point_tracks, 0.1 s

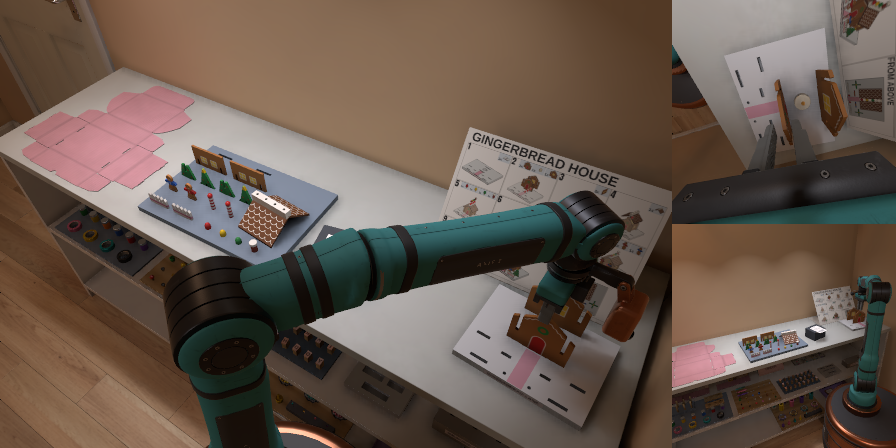R 385 158 950, 5 69 72, 63 -58 52, 22. Camera 959, -5 -69 -72
0: (565.6, 268.1, 0.864)
1: (542.9, 317.9, 0.939)
2: (552.7, 302.4, 0.961)

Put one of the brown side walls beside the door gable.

0: (541.1, 246.7, 0.872)
1: (520.6, 297.8, 0.947)
2: (530.6, 282.9, 0.969)
